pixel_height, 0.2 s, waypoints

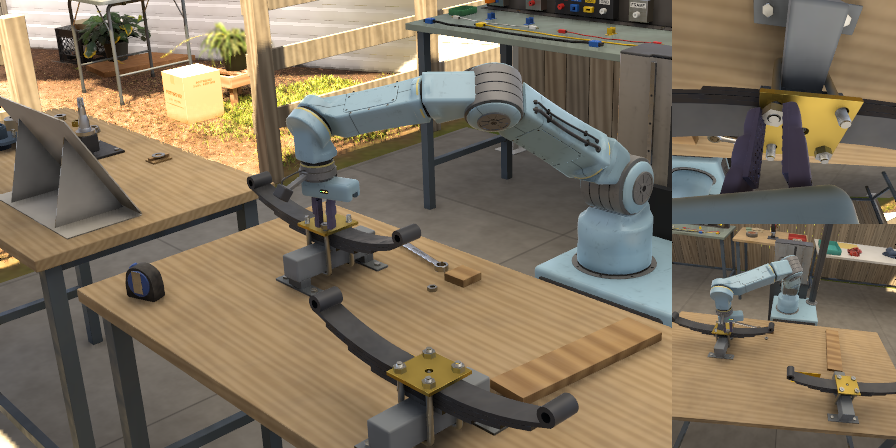R -76 696 1758, 0 100 0, -85 0 52, 16. Camera 824, -3 37 93, 100 7 0

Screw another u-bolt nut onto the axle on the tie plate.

R323220126500557500491
